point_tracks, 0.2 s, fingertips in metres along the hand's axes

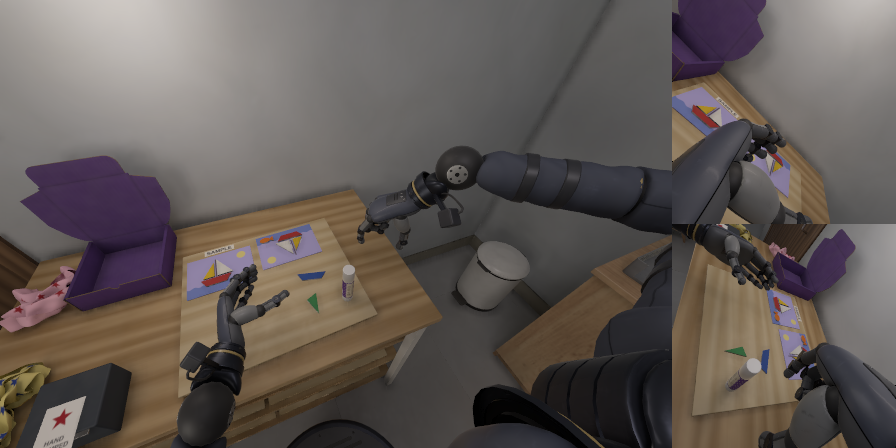R 100 40 555, -1 71 70, -98 -14 14, 47, tips 15 5 124, 15 89 125, 6 44 74, -10 40 66, -22 39 59. L -146 122 514, 62 -48 62, 79 40 -47, 85, tips 15 3 124, 21 -97 126, 4 -96 125, -13 -97 122, -27 -94 107. Base. Camera 634, 0 -71 -71
0: (387.8, 199.5, 0.471)
1: (394.4, 243.2, 0.551)
2: (364.7, 238.7, 0.560)
3 thumb: (0.015, 0.005, 0.124)
4 index: (0.015, 0.089, 0.125)
5 middle: (0.006, 0.044, 0.074)
6 ring: (-0.010, 0.040, 0.066)
7 little: (-0.022, 0.039, 0.059)
10: (211.7, 324.1, 0.439)
11: (282.3, 295.1, 0.489)
12: (249.5, 269.5, 0.539)
13 thumb: (0.015, 0.003, 0.124)
14 index: (0.021, -0.097, 0.126)
15 middle: (0.004, -0.096, 0.125)
16 ring: (-0.013, -0.097, 0.122)
17 little: (-0.027, -0.094, 0.107)
base: (0.000, 0.000, 0.000)

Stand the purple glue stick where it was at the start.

0: (390.8, 197.6, 0.470)
1: (397.2, 241.6, 0.550)
2: (367.4, 237.2, 0.559)
6 ring: (-0.010, 0.040, 0.065)
7 little: (-0.021, 0.039, 0.059)
10: (212.1, 325.9, 0.437)
11: (282.6, 295.6, 0.489)
12: (248.9, 270.6, 0.537)
13 thumb: (0.015, 0.004, 0.124)
14 index: (0.021, -0.096, 0.125)
16 ring: (-0.013, -0.097, 0.121)
17 little: (-0.028, -0.097, 0.105)
